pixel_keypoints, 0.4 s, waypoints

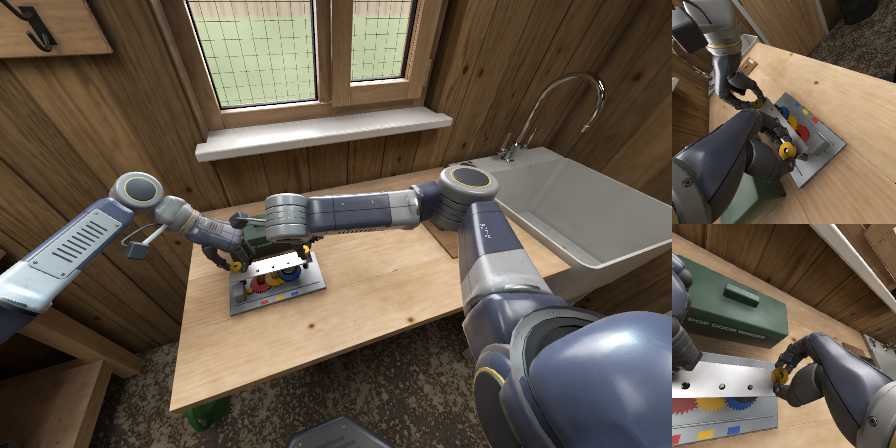R -82 64 595, 0 73 69, 10 -68 72, 18, tips 12 28 125, 24 62 126, 5 61 125, -10 42 56, -22 41 51. L -239 100 557, 0 72 69, -100 6 -6, 19, tips 15 -30 124, 24 -64 125, 5 -64 125, -10 -43 56, -22 -42 50. Base. Head -18 43. Camera 544, 0 -72 -69

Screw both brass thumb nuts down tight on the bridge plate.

R461481498471545497463526499t501497500i500505500m500505500r500499500l501499501 L381508494390570476408554511t500505500i500495500m500495500r500500500l500500500 B500500500
